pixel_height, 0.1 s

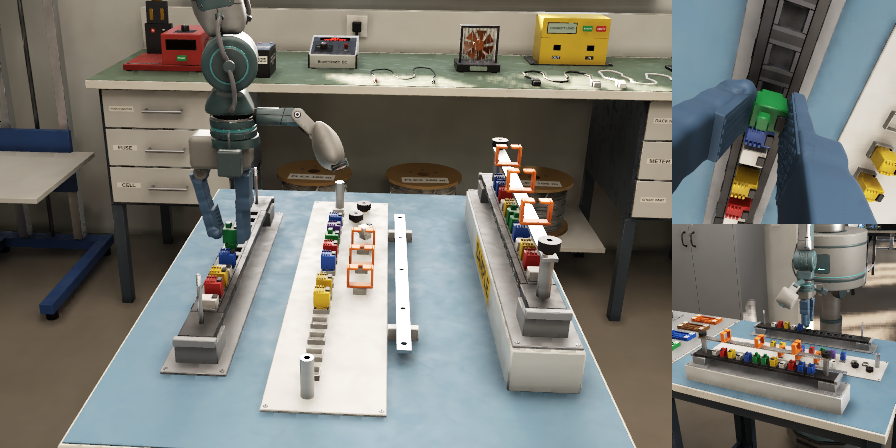R -139 429 1018, 0 100 0, 100 0 -6, 21. Base. Camera 504, 0 38 93, 100 -1 0

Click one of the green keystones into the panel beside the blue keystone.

R237236070500500500479 B500500500
